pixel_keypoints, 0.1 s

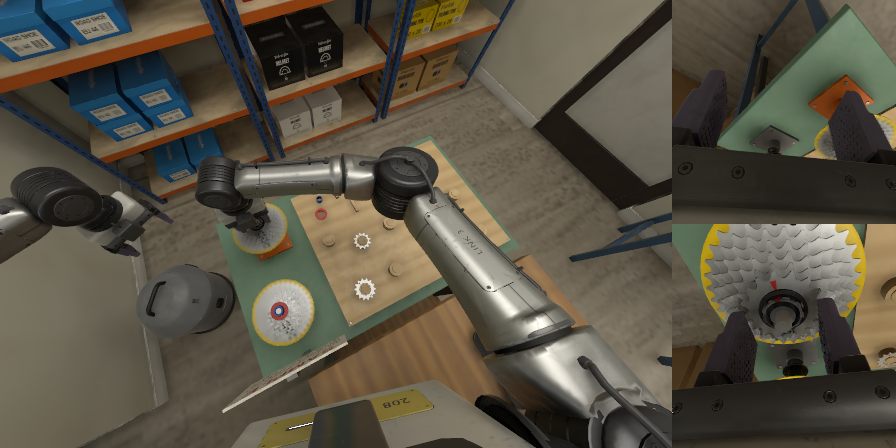R -209 -10 567, 0 36 93, 90 -40 15, 52. L -430 20 511, 0 36 93, 56 -77 30, 85. Base. Camera 686, 0 -36 -93

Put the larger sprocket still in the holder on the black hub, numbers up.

R403459444407504454439484457 L259479500
